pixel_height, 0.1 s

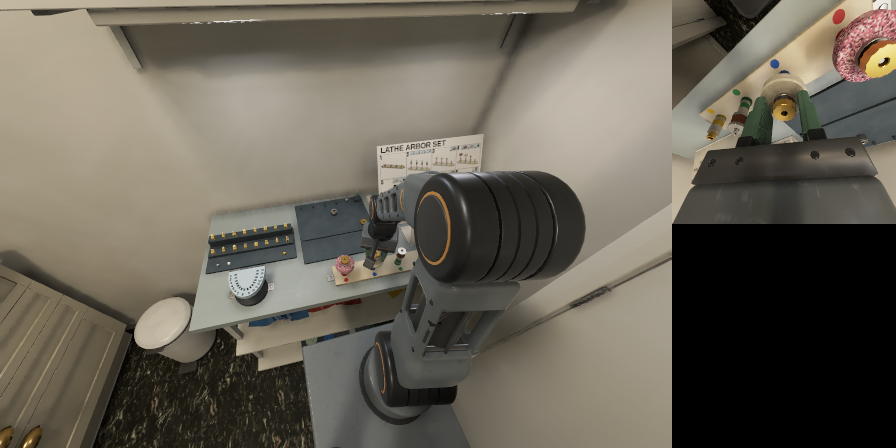R 120 564 386, 0 100 0, -98 0 21, 34. Base. Camera 664, 0 75 67, 100 0 0

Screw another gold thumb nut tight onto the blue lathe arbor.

R375252101500495500500
